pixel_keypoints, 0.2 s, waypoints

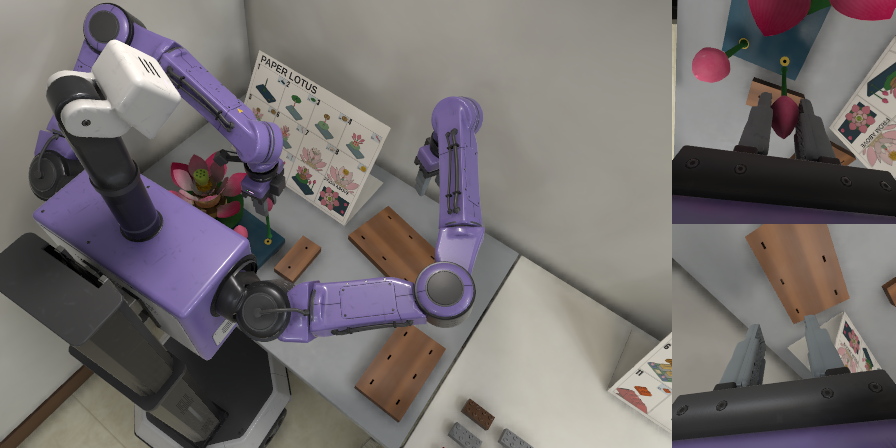R 211 -87 1044, -7 52 85, -91 32 -26, 42. L -159 -44 1055, -6 53 85, 43 -75 50, 27. Base. Camera 1085, 7 -52 -85

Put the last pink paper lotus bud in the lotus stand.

R607389501 L424424510432463507423483510 B500500500
